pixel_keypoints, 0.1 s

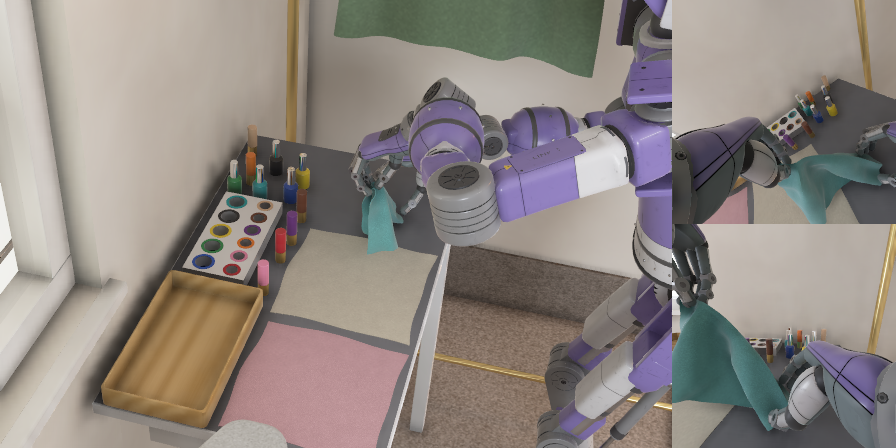R 111 -44 2034, -46 88 9, -88 -47 10, 39, tips 15 19 125, 21 74 126, 4 74 126, -13 74 122. L 78 -72 1850, -4 77 63, 97 19 -17, 0, tips 15 -49 122, 21 -62 125, 4 -66 125, -12 -61 122. Base. Camera 1281, 4 -78 -63

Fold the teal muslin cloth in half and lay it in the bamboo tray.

R584384500568475500543456500t500504500i500497500m500497500r500498500 L547354500547440500538437500t502492497i499508497m500502500r500499500 B500500500
